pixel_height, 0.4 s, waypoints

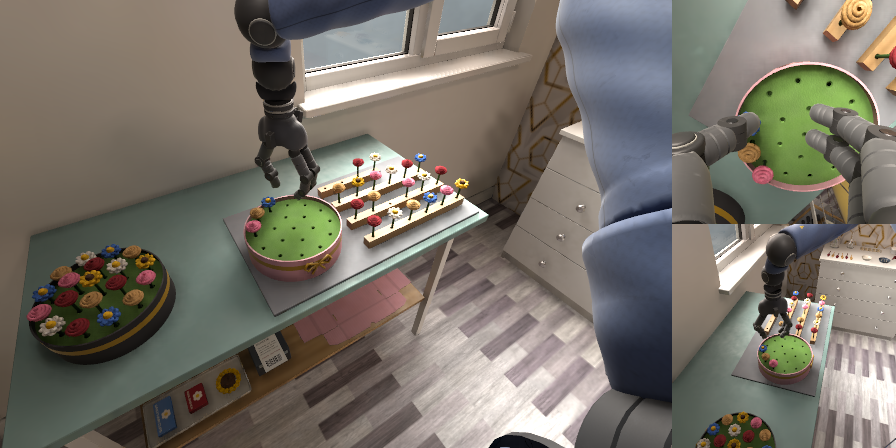R -116 444 621, -1 100 1, 90 1 -44, 51, tips 0 -38 176, 15 37 178, -15 36 178. Base. Camera 595, 0 68 73, 100 0 0

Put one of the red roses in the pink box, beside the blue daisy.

R351188134500500500501t500499500i500500500m500501500 B500500500
